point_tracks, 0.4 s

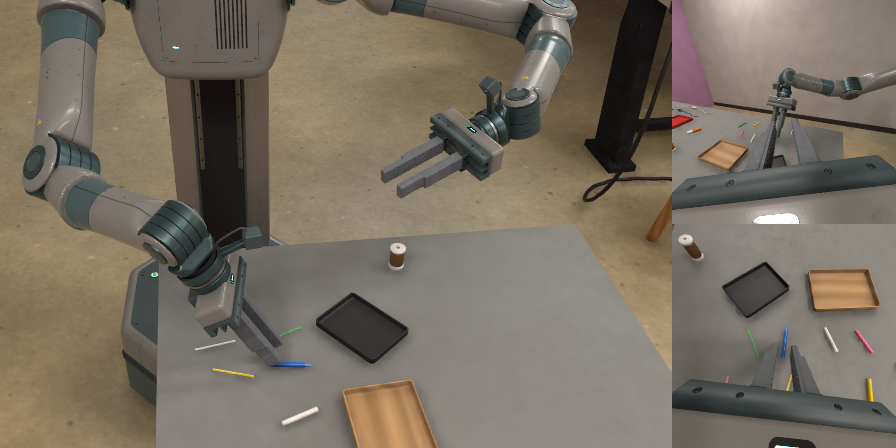R -97 190 1166, 46 69 56, 1 63 -78, 24. L 95 -67 1196, -82 45 -34, -57 -60 56, 29. Camera 916, 5 -78 -62
0: (228.5, 297.9, 1.099)
1: (271.7, 337.3, 1.183)
2: (270.2, 358.9, 1.149)
10: (454.7, 147.6, 1.238)
11: (386.0, 171.1, 1.210)
12: (405.3, 189.2, 1.183)

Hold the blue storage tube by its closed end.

0: (232.2, 309.7, 1.114)
1: (274.7, 348.1, 1.198)
2: (273.2, 369.6, 1.164)
10: (454.6, 147.7, 1.238)
11: (386.0, 171.1, 1.210)
12: (405.3, 189.1, 1.183)
